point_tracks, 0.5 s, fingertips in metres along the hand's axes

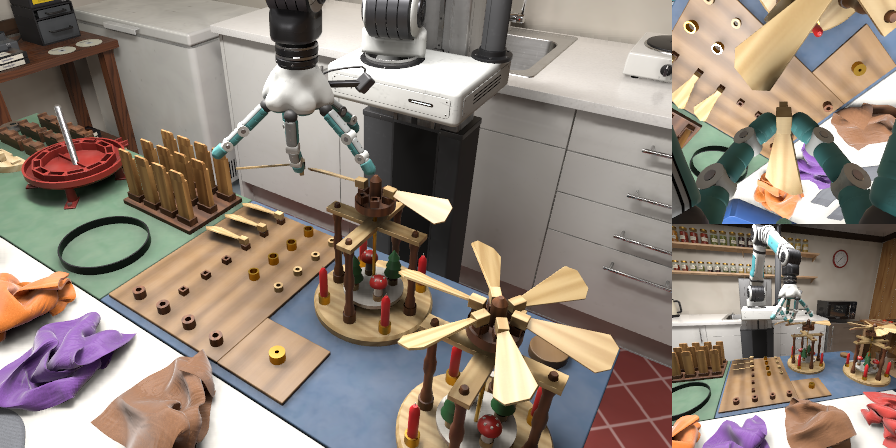R -56 -100 843, -1 83 56, -72 38 -58, 152, tips 0 -118 127, 112 -36 129, 8 9 148, -72 99 125, -11 -5 148. Base. Camera 1509, -2 -82 -57
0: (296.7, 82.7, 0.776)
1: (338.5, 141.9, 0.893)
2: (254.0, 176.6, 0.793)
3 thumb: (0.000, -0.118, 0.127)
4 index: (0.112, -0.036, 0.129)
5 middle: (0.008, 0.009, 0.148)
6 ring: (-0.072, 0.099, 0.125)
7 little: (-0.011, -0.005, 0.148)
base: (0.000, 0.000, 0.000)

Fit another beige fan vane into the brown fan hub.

0: (361.0, 89.8, 0.738)
1: (381.2, 148.6, 0.861)
2: (329.8, 191.2, 0.747)
4 index: (0.112, -0.036, 0.130)
5 middle: (-0.003, 0.000, 0.141)
6 ring: (-0.073, 0.099, 0.125)
7 little: (0.003, 0.003, 0.139)
